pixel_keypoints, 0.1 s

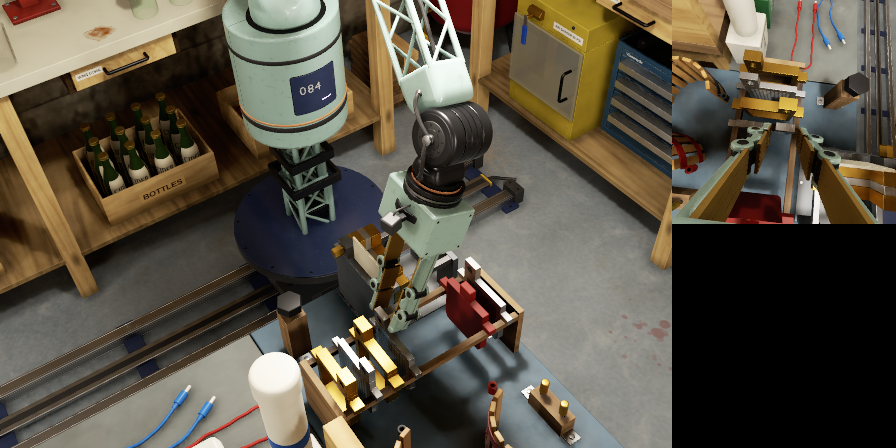R 92 139 1315, -21 78 58, -51 -60 62, 44. Base. Camera 1227, -8 -69 -72

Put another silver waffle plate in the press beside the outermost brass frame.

R573544506565645504544608504 B500500500
